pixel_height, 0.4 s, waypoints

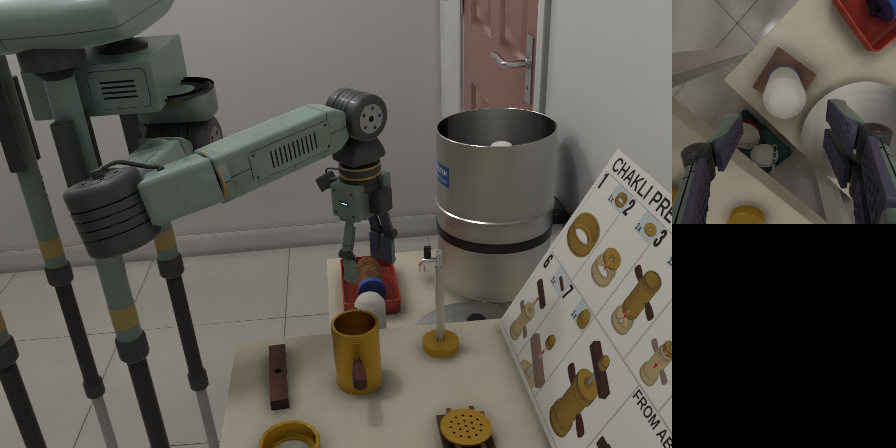R 4 543 939, 0 100 0, 66 0 75, 68. Base. Camera 744, -4 45 89, 100 8 0

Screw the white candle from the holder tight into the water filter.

R369310105499500500500 B500500500
